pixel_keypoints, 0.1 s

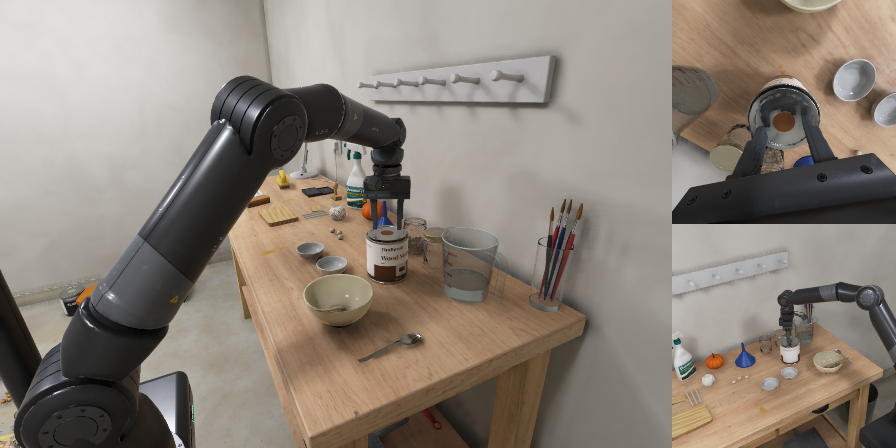R 130 0 874, 5 93 36, -98 -2 19, 50. Camera 472, -6 -93 -37

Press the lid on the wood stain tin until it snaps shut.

R550430500
